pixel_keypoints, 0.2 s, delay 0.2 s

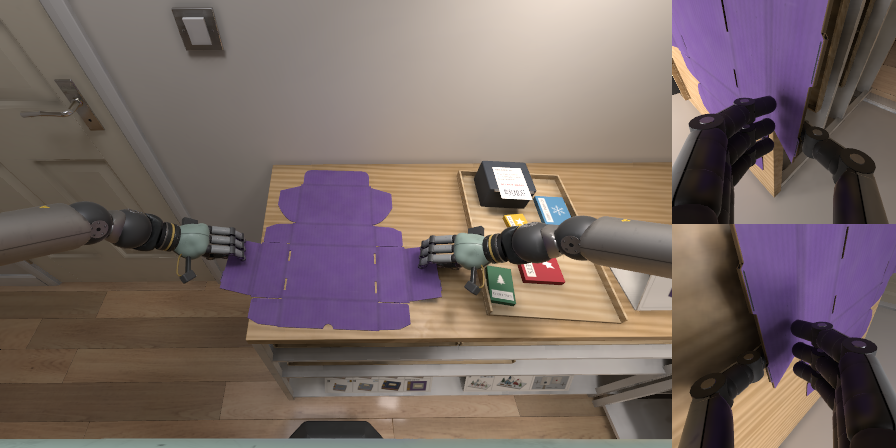R 224 84 785, -64 21 74, -74 -43 -51, 16, tips 0 -19 145, 23 15 147, 0 15 147, -23 15 147. L -245 66 796, 67 24 71, -73 38 56, 16, tips 0 17 145, 23 -16 146, 0 -16 146, -23 -16 146. Base. Head 0 53. Camera 1506, 0 -60 -80

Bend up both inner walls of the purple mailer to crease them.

R638538506594552500589546511t500508500i500491500m500491500r500491500 L352522507398539501402535512t500491499i500508500m500508500r500508500 B500500500 E501500
